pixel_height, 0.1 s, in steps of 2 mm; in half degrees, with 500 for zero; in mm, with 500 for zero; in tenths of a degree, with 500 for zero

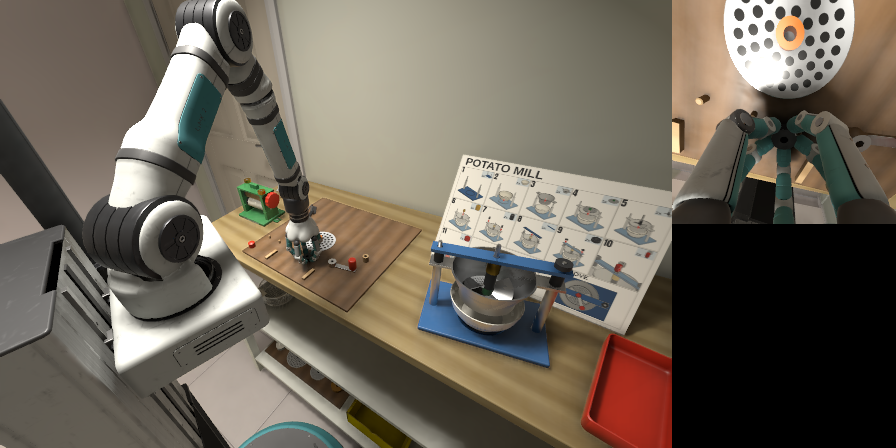R -156 626 756, 0 100 0, 30 0 -95, 24, tips 0 -20 145, 19 -6 146, 11 16 146, -12 16 146, -19 -6 146. Base. Camera 1650, -5 56 83, 100 10 0

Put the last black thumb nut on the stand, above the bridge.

R306255513500500500485t500506497i489505495m495492496r507491495l509503496
